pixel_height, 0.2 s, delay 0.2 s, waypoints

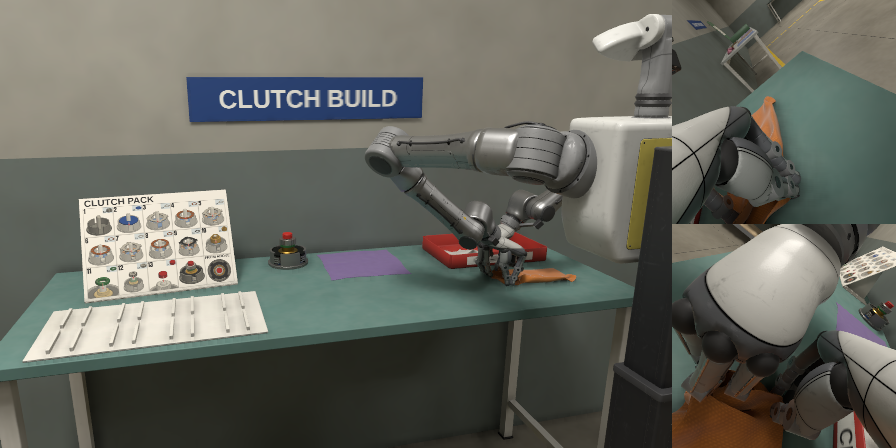R 485 547 1530, 2 100 0, -97 2 -24, 2, tips 17 42 133, 25 60 135, 7 60 135, -11 46 61. L 518 546 1450, 6 100 5, -97 7 -24, 0, tips 17 -40 136, 25 -48 134, 7 -50 135, -11 -43 66. Base. Camera 564, 0 25 97, 100 0 0

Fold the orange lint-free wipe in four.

R493268023500500500498t500506499i499496499m500495498r500500500 L511277024501500500501t503481494i499502499m499505498r500499497 B500499500
